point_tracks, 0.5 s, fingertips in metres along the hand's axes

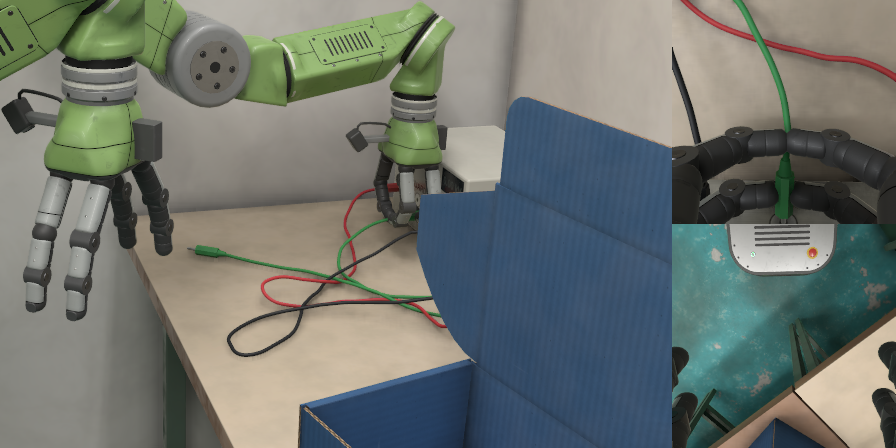R -198 36 954, -5 93 36, 33 -32 89, 126, tips 18 -74 147, 18 74 147, -18 74 147, -18 -74 147. L 93 -1 1515, -5 93 35, -34 -35 87, 0, tips 19 7 131, 18 -4 131, -18 -10 129, -18 12 129. Base. Camera 571, 5 -93 -36
0: (99.8, 130.0, 0.912)
1: (55.6, 298.1, 0.890)
2: (144.2, 237.3, 1.019)
3 thumb: (0.018, -0.074, 0.147)
4 index: (0.018, 0.074, 0.147)
5 middle: (-0.018, 0.074, 0.147)
6 ring: (-0.018, -0.074, 0.147)
10: (410.2, 137.2, 1.473)
11: (400.5, 219.9, 1.524)
12: (406.3, 225.1, 1.507)
13 thumb: (0.019, 0.007, 0.131)
14 index: (0.018, -0.004, 0.131)
15 middle: (-0.018, -0.010, 0.129)
16 ring: (-0.018, 0.012, 0.129)
base: (0.000, 0.000, 0.000)

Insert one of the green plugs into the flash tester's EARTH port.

0: (99.6, 130.0, 0.912)
1: (55.4, 298.1, 0.890)
2: (144.0, 237.3, 1.019)
10: (421.9, 133.8, 1.477)
11: (412.0, 216.3, 1.529)
12: (417.9, 221.5, 1.511)
13 thumb: (0.019, -0.012, 0.115)
14 index: (0.018, 0.023, 0.105)
15 middle: (-0.018, 0.017, 0.108)
16 ring: (-0.018, -0.015, 0.109)
